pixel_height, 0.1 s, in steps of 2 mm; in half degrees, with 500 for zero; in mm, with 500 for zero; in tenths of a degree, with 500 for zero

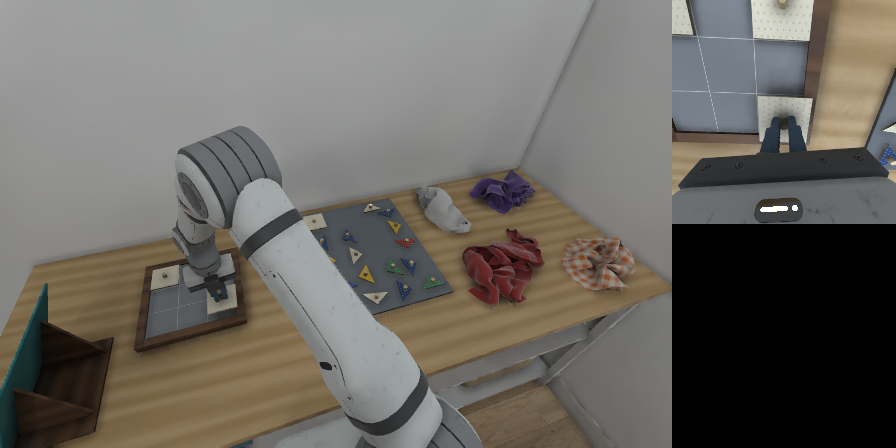R -303 713 485, 1 100 1, 91 -1 42, 11. Base. Camera 1577, 0 68 73, 100 0 0

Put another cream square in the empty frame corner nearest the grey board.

R216297430499499501489
